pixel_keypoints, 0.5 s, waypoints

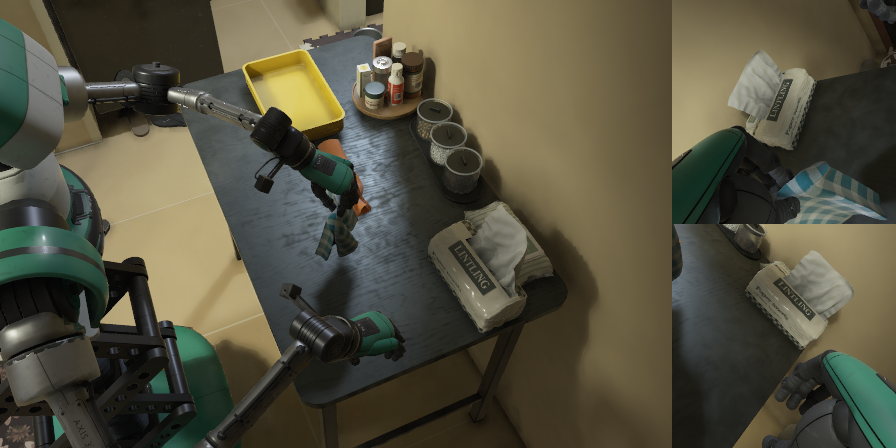R 54 220 1095, 3 62 78, 80 -48 35, 35, tips 15 22 124, 21 71 126, 4 71 125, -12 71 121, -28 74 109. L 5 -31 1253, 14 55 83, -94 -18 28, 0, tips 15 -36 124, 22 -51 126, 4 -52 126, -13 -47 121, -27 -49 109. Base. Camera 1127, -2 -61 -79

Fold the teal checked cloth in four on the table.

R531634501518700500542675500t500500500i499501500m500500500l500500500 L498422498508476496515475499t502484494i499510496m500505498r500500500l500500500 B500500500
